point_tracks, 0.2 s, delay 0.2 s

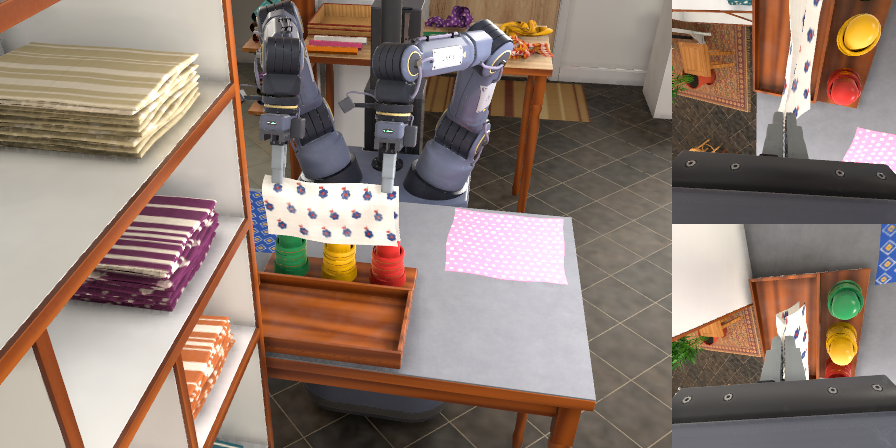R -110 -90 1346, -6 97 24, 20 -22 95, 2. L 96 -70 1308, -6 97 23, 20 -22 96, 2. Base. Camera 940, -2 -84 -55
0: (279.6, 112.2, 1.317)
1: (275.6, 176.5, 1.335)
2: (278.8, 174.7, 1.356)
10: (391.6, 119.8, 1.280)
11: (387.4, 184.0, 1.318)
12: (385.8, 185.9, 1.297)
base: (0.000, 0.000, 0.000)

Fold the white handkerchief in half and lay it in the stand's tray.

0: (270.6, 136.8, 1.286)
1: (265.7, 202.6, 1.297)
2: (268.8, 201.2, 1.317)
10: (385.1, 145.4, 1.248)
11: (380.5, 211.5, 1.278)
12: (379.0, 213.1, 1.259)
